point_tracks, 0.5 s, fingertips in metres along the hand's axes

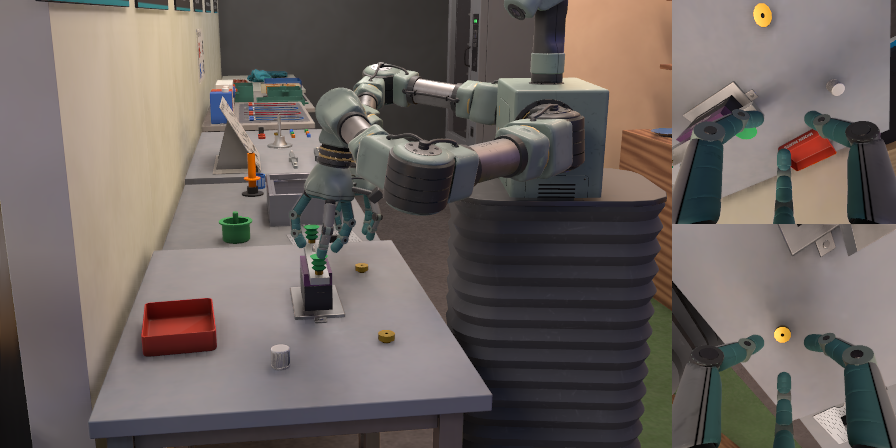R 55 17 1747, -1 98 20, -61 -17 78, 53, tips 0 -34 147, 30 17 147, -30 17 147. L -29 38 1378, -17 96 22, 12 25 -96, 54, tips 0 35 147, 30 -17 146, -30 -17 146. Base. Camera 579, -1 -96 -27
0: (360.2, 178.5, 1.723)
1: (369.4, 233.2, 1.719)
2: (349.3, 227.6, 1.776)
3 thumb: (0.000, -0.034, 0.147)
4 index: (0.030, 0.017, 0.147)
5 middle: (-0.030, 0.017, 0.147)
10: (329.9, 179.6, 1.351)
11: (321.0, 249.9, 1.342)
12: (317.1, 238.7, 1.414)
13 thumb: (0.000, 0.035, 0.147)
14 index: (0.030, -0.017, 0.146)
15 middle: (-0.030, -0.017, 0.146)
base: (0.000, 0.000, 0.000)

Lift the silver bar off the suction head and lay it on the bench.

0: (349.1, 152.0, 1.683)
1: (353.8, 208.5, 1.675)
2: (343.8, 202.2, 1.744)
3 thumb: (0.000, -0.035, 0.147)
4 index: (0.031, 0.017, 0.147)
10: (318.0, 177.0, 1.409)
11: (320.7, 244.9, 1.405)
12: (317.0, 233.8, 1.476)
15 middle: (-0.030, -0.018, 0.146)
